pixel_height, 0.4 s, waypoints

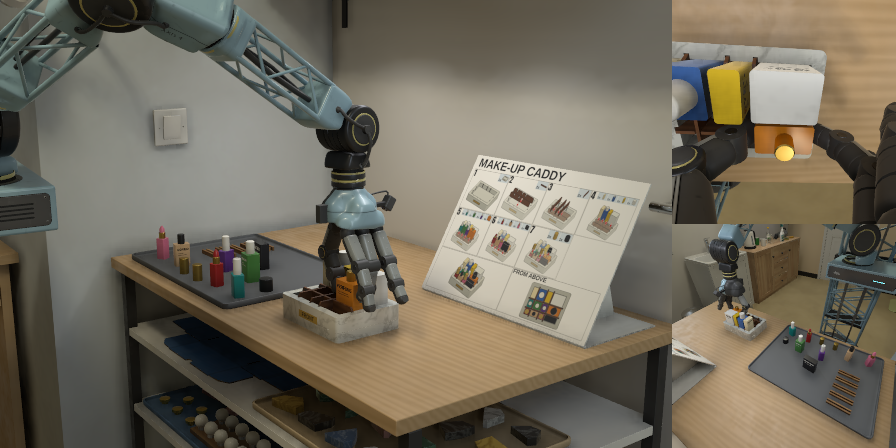R 21 458 1503, 1 100 -3, 57 -3 -82, 48, tips 0 -37 176, 30 106 172, 0 34 178, -30 95 177. Camera 544, 0 22 97, 100 1 0

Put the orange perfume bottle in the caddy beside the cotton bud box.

R349290076500500500485t500513497i500503498m500482495r500500500
